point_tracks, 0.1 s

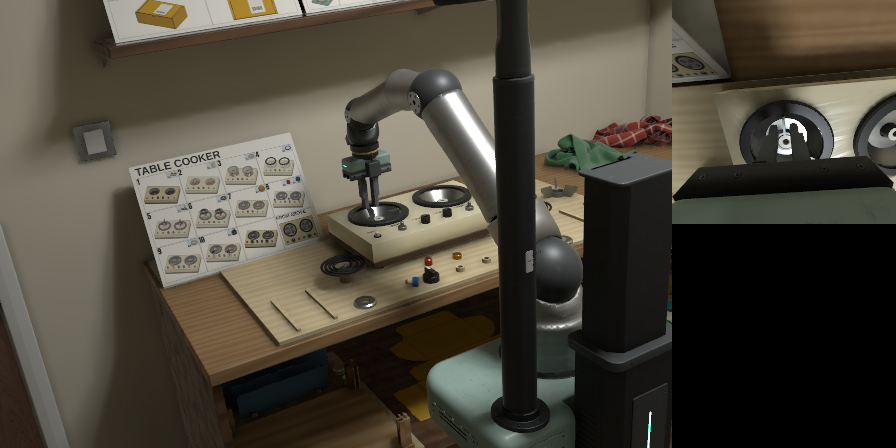R 84 -54 1722, 11 92 37, 89 -26 37, 16. Base. Camera 690, -11 -93 -36
0: (364.4, 154.6, 1.678)
1: (362.8, 203.1, 1.715)
2: (375.6, 199.5, 1.729)
base: (0.000, 0.000, 0.000)

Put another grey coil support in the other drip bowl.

0: (363.8, 149.4, 1.674)
1: (362.2, 198.1, 1.711)
2: (375.1, 194.5, 1.724)
